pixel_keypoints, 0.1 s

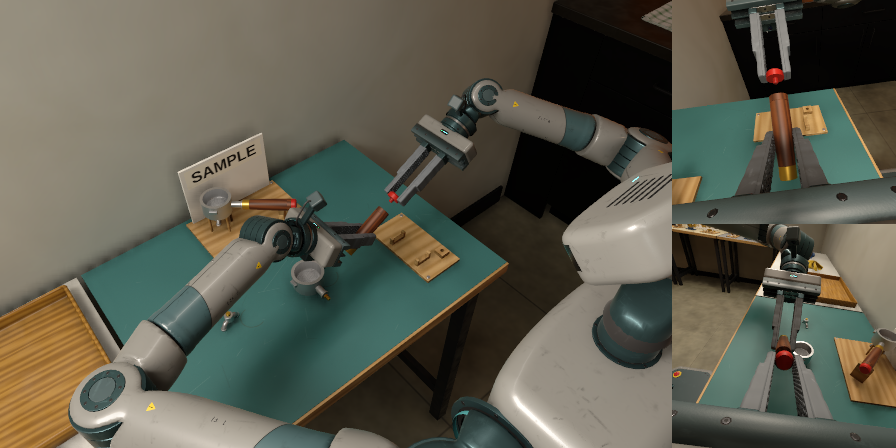R 124 -60 1122, -66 75 -2, -64 -55 54, 25. L 54 21 1121, 66 -1 75, 63 55 -55, 25. Base. Camera 971, -2 -69 -72

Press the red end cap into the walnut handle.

R598390499565464502553450497 L486517500531521502520507497 B500500500
